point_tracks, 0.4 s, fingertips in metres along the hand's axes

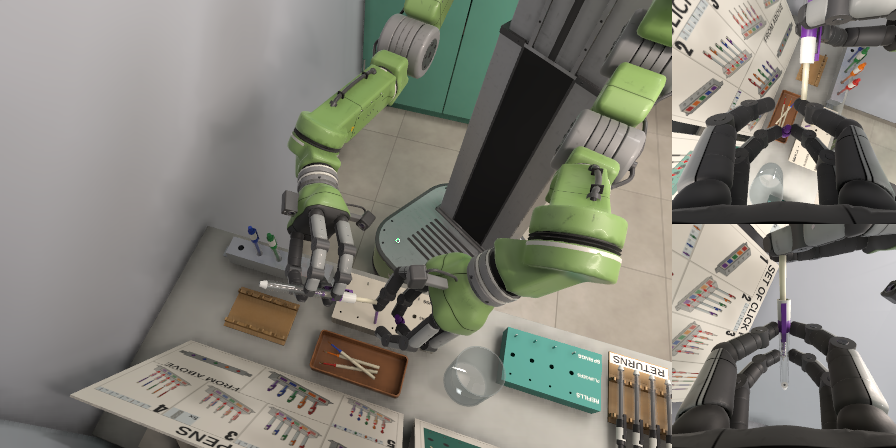R -21 84 546, 3 86 -51, 48 -46 -75, 7, tips 19 -11 146, 18 12 146, -18 11 147, -18 -11 146. L 77 128 582, -58 43 69, -3 -86 52, 20, tips 19 18 147, 18 -18 147, -18 -8 146, -18 15 150. Base. Camera 833, -2 -51 -86
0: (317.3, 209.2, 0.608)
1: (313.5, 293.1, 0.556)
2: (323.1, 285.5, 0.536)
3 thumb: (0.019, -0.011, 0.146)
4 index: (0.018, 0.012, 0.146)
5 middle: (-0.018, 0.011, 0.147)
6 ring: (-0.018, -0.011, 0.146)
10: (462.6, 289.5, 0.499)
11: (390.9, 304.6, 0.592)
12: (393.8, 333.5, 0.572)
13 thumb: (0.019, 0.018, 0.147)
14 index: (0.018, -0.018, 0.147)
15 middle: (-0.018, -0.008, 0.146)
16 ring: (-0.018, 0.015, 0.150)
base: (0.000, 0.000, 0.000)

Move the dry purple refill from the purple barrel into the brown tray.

0: (309.6, 227.8, 0.651)
1: (310.5, 306.5, 0.598)
2: (308.8, 301.3, 0.581)
3 thumb: (0.018, 0.004, 0.139)
4 index: (0.017, -0.008, 0.137)
5 middle: (-0.019, -0.012, 0.135)
6 ring: (-0.019, 0.011, 0.135)
10: (448.6, 277.7, 0.493)
11: (389.1, 297.1, 0.594)
12: (391.9, 325.3, 0.574)
14 index: (0.018, -0.017, 0.147)
15 middle: (-0.018, 0.007, 0.139)
16 ring: (-0.018, -0.001, 0.144)
